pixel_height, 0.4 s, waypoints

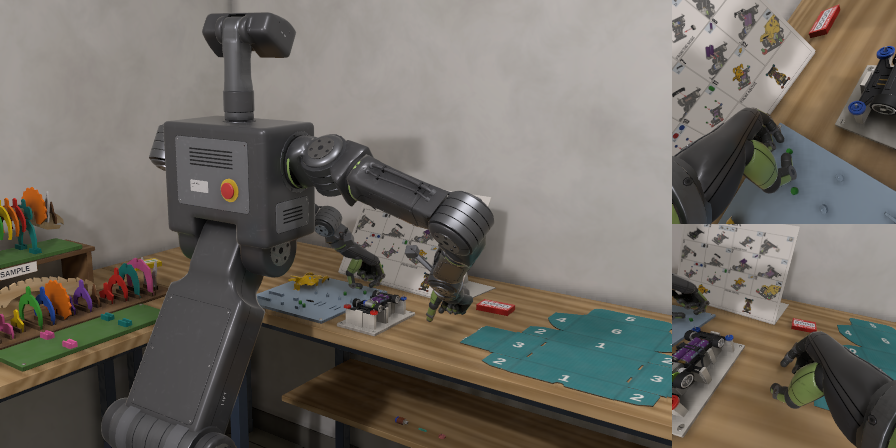R 232 617 1696, -28 86 44, 67 -15 73, 17, tips 15 24 124, 15 70 125, 7 44 74, -10 40 66, -21 39 60. L 76 652 1977, 0 100 0, -92 0 -38, 9, tips 18 -30 106, 18 -64 107, 7 -44 74, -10 -40 66, -21 -39 59. Base. Camera 664, 0 23 97, 100 0 0

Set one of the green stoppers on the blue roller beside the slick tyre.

R436312047t500500500i500500500m500499499r500500500l500500499 L364292002500501499499t500500500i500500500m500500500r500500500l500500500 B500500500
